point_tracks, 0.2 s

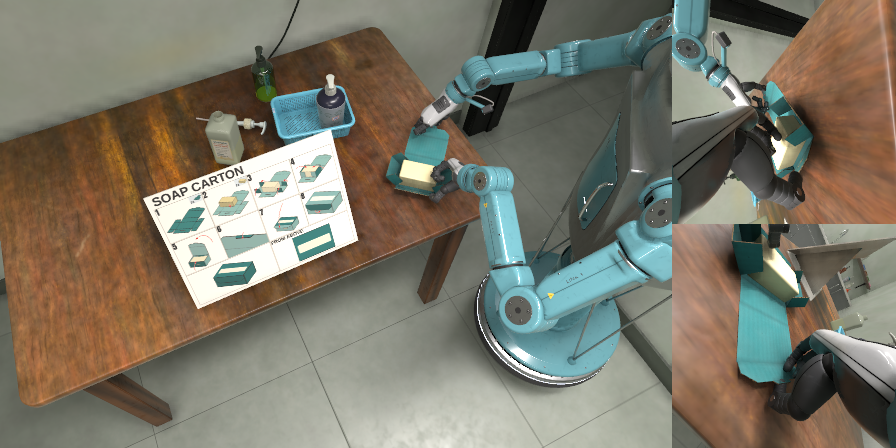R 261 -274 1426, -13 29 95, -85 45 -25, 6, tips 18 32 107, 19 62 105, 6 43 71. L 246 -97 1265, -62 37 69, -16 80 -58, 37, tips 15 -12 113, 15 -83 113, 6 -44 74. Base. Camera 1083, -1 -52 -86
0: (438.2, 108.0, 1.313)
1: (428.2, 127.3, 1.430)
2: (421.1, 130.9, 1.423)
3: (0.018, 0.032, 0.107)
4: (0.019, 0.062, 0.105)
5: (0.006, 0.043, 0.071)
10: (467.9, 164.6, 1.182)
11: (429.7, 193.9, 1.249)
12: (430.8, 177.4, 1.281)
13: (0.015, -0.012, 0.113)
14: (0.015, -0.083, 0.113)
15: (0.006, -0.044, 0.074)
base: (0.000, 0.000, 0.000)

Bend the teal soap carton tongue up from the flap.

0: (438.2, 109.3, 1.314)
1: (427.1, 129.3, 1.430)
2: (421.6, 132.0, 1.425)
3: (0.019, 0.040, 0.103)
4: (0.019, 0.055, 0.104)
5: (0.006, 0.043, 0.069)
10: (466.6, 166.8, 1.191)
11: (429.1, 197.0, 1.255)
12: (430.1, 180.2, 1.290)
14: (0.017, -0.087, 0.115)
15: (0.006, -0.044, 0.075)
